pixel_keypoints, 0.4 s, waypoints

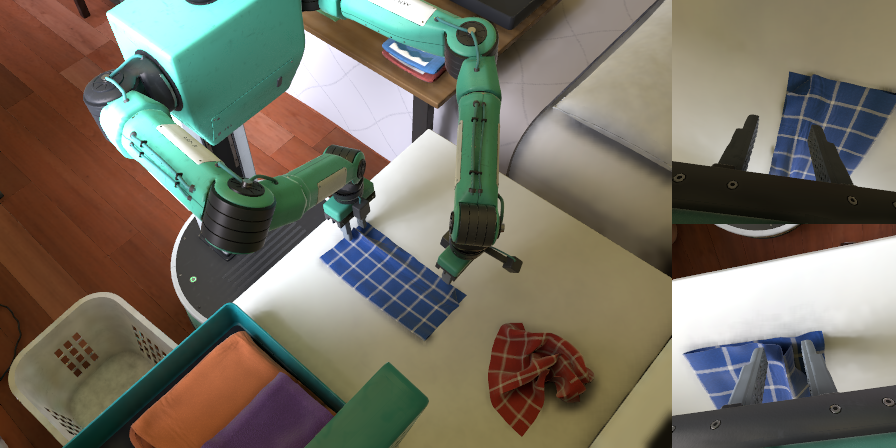R 42 10 1546, 13 61 78, 69 -62 37, 35. L 242 88 1394, 1 41 91, -68 67 -30, 50. Base. Camera 2059, -7 -57 -82

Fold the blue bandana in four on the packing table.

R511453500511514501524497498 L629529500
